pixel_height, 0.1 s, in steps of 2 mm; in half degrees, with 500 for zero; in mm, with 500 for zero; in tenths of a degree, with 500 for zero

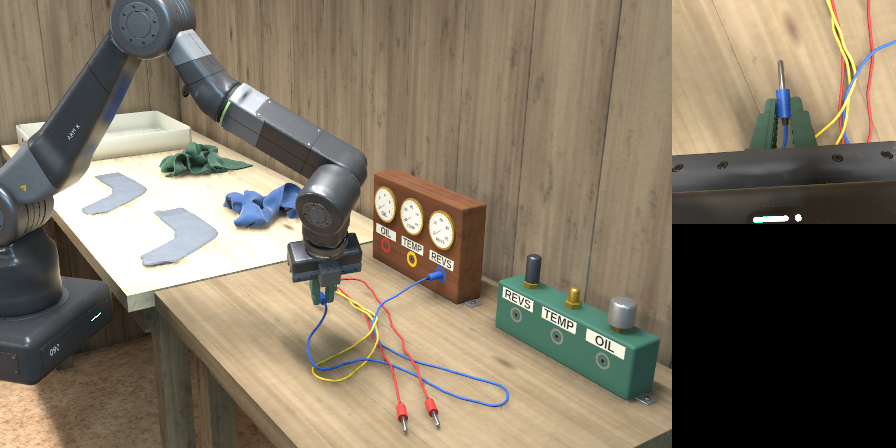R -22 532 1143, -4 89 45, 97 -8 24, 13. Base. Camera 1474, 0 34 94, 100 0 0

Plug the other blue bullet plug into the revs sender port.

R349295473500519497488 B500500500
